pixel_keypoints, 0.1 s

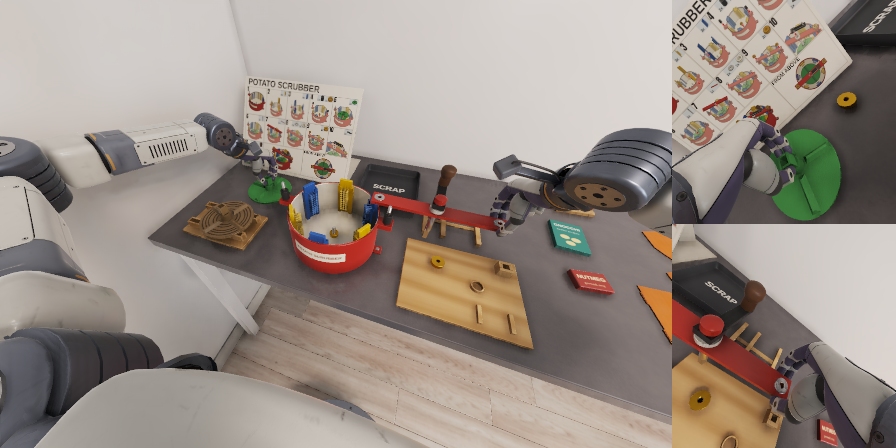R 345 -1 469, 0 69 73, 33 -69 65, 30, tips 15 25 124, 24 70 125, 7 70 125, -10 43 55, -22 42 51. L -224 -146 730, 0 69 73, -48 64 -60, 16, tips 15 -33 123, 23 -64 125, 6 -63 125, -10 -40 59, -21 -40 53. Base. Camera 478, 0 -69 -73

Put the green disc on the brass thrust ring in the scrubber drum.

R700424498664506509662489488t502527492i498486496m499487495r500500500l500500500 L421373483427428491432424479t501490497i499505499m501505498r500499498l500500499 B500500500
